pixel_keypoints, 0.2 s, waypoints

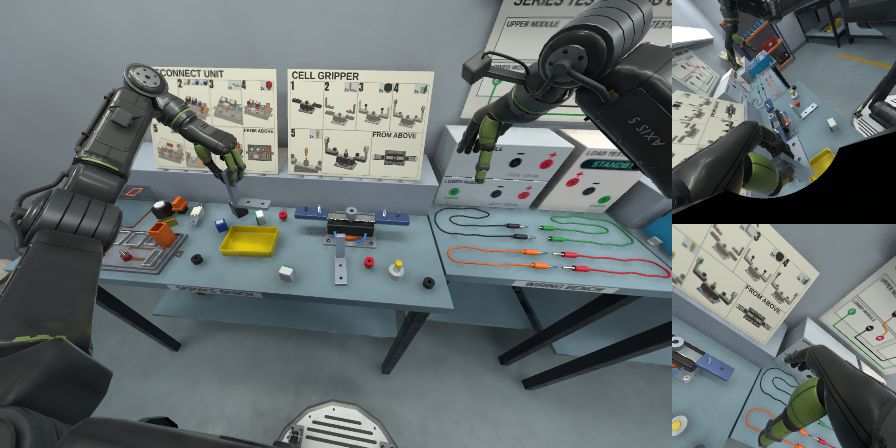R 274 -128 454, 0 72 70, 14 -69 71, 96, tips 15 -12 123, 21 106 124, 4 106 125, -13 107 122, -28 104 102. L -262 -110 549, 6 74 67, -99 -4 13, 6, tips 15 -37 124, 24 -58 125, 6 -58 126, -10 -43 56, -22 -42 51. Base. Camera 527, 0 -72 -70

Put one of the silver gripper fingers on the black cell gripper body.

R664306500 L371357499389432498397432500t504476490i497514494m499512493r500500500l500500500 B524449509
